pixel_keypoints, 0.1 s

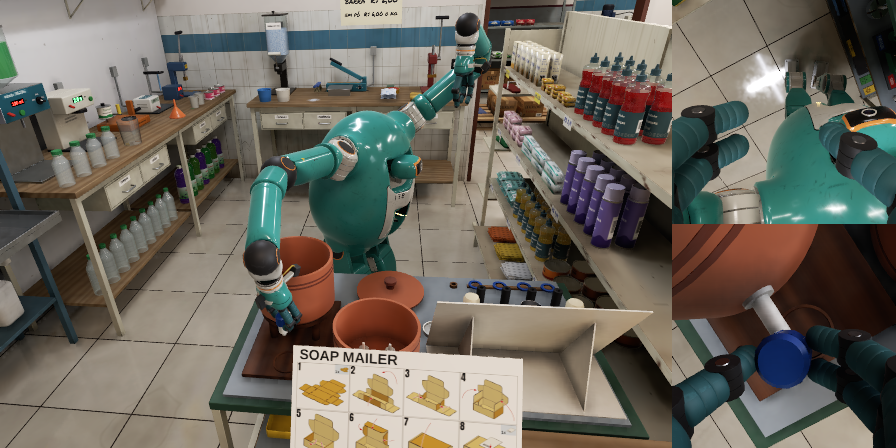R -130 225 1067, 8 67 74, 78 41 -46, 27, tips 0 -23 146, 12 21 147, -12 22 147. L 422 -416 1502, 4 88 47, -60 40 -70, 43, tips 0 31 145, 12 -30 146, -12 -30 146. Base. Camera 1666, -4 -88 -47

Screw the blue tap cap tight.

R436596500440633497450644503t500502499i500500499m500499499 L626260500618318498628312502t500501501i500499501m500499501 B500500500
